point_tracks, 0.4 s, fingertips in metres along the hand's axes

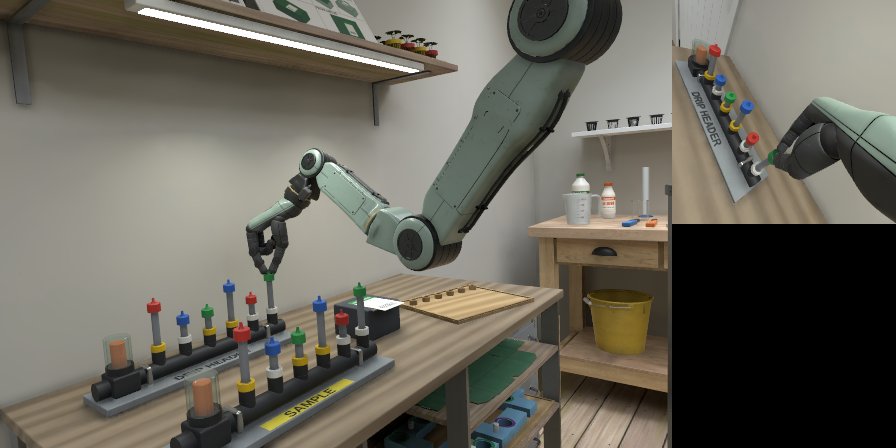R -159 100 1136, 2 99 11, -99 0 17, 0, tips 20 45 148, 22 67 150, 8 53 88, -14 49 78. Base. Camera 378, -6 -99 -10
0: (265.1, 214.6, 1.123)
1: (271.2, 265.7, 1.134)
2: (263.0, 265.6, 1.138)
3 thumb: (0.020, 0.045, 0.148)
4 index: (0.022, 0.067, 0.150)
5 middle: (0.008, 0.053, 0.088)
6 ring: (-0.014, 0.049, 0.078)
base: (0.000, 0.000, 0.000)

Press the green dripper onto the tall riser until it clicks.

0: (266.8, 223.0, 1.125)
1: (273.0, 273.9, 1.136)
2: (264.8, 273.8, 1.140)
3 thumb: (0.019, 0.042, 0.150)
4 index: (0.021, 0.070, 0.150)
5 middle: (0.008, 0.052, 0.090)
6 ring: (-0.014, 0.049, 0.080)
